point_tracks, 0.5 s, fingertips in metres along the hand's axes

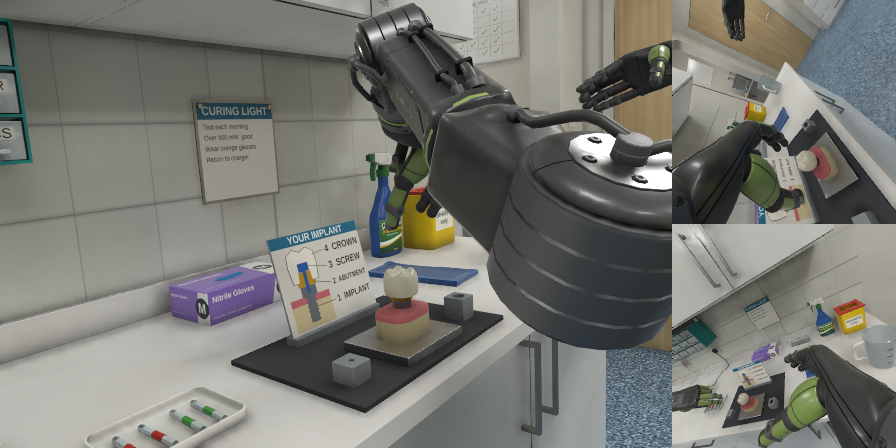R 454 -223 845, -72 57 -40, -53 -7 85, 96, tips 15 -12 123, 21 106 124, 4 106 125, -13 107 122, -28 104 102. L 94 -15 651, -21 87 46, -64 24 -73, 65, tips 15 -7 124, 24 -86 125, 6 -87 125, -10 -40 66, -21 -39 60. Camera 292, -7 -99 -14
0: (652.4, 52.3, 0.893)
1: (654.4, 78.7, 0.796)
2: (583.4, 90.0, 0.894)
3 thumb: (0.015, -0.012, 0.123)
4 index: (0.021, 0.106, 0.124)
5 middle: (0.004, 0.106, 0.125)
6 ring: (-0.013, 0.107, 0.122)
7 little: (-0.028, 0.104, 0.102)
10: (439.4, 118.5, 0.596)
11: (391.6, 219.0, 0.620)
12: (428.1, 203.9, 0.682)
13 thumb: (0.015, -0.007, 0.124)
14 index: (0.024, -0.086, 0.125)
15 middle: (0.006, -0.087, 0.125)
16 ring: (-0.010, -0.040, 0.066)
17 little: (-0.021, -0.039, 0.060)

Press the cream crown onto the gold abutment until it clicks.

done
